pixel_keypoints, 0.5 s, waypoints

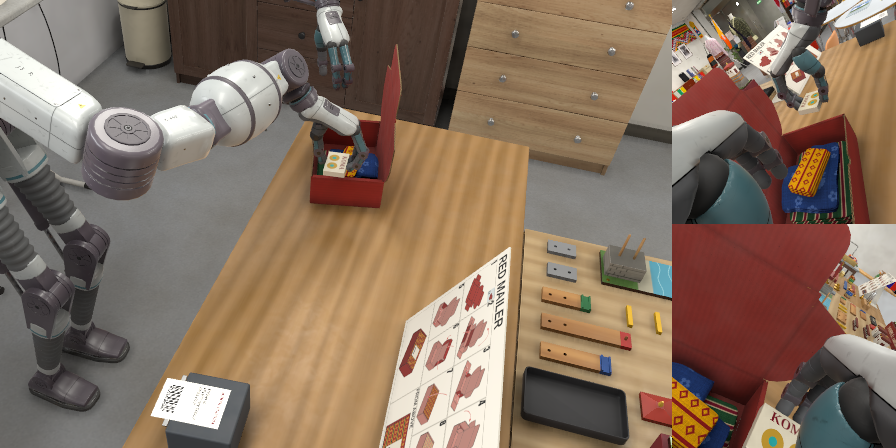R 4 -152 1525, -1 73 68, 98 13 -12, 46, tips 21 24 153, 30 90 155, 6 90 154. L -12 -387 1712, 0 84 54, -41 -49 77, 84, tips 22 -5 153, 30 -110 155, 6 -110 154. Base. Camera 1050, 8 -74 -66

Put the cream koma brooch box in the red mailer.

R504331571500390570520392567t500507498i500496499m500498499 L494209500486268502504288498t500500500i500501501 B500500500
